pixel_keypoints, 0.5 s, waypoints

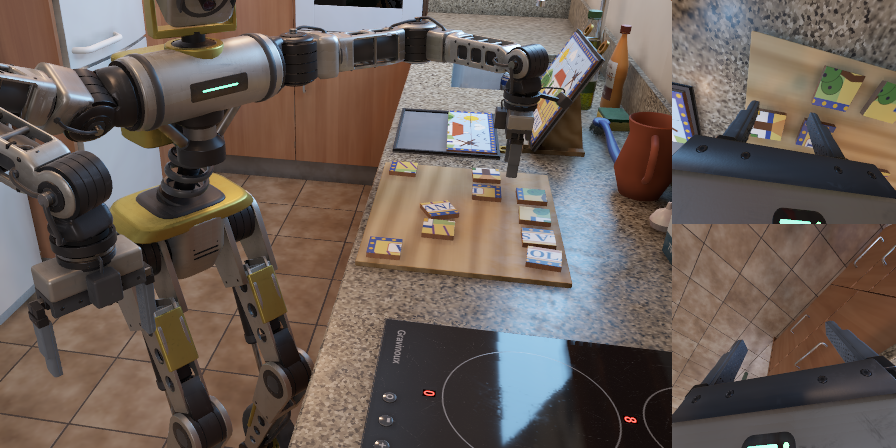R -281 143 817, -1 88 47, 72 -32 62, 110. L 355 -122 1372, -2 87 49, -17 48 -86, 67. Base. Camera 584, 1 -88 -47

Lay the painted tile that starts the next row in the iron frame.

R252547500 L704348455696450454692423457
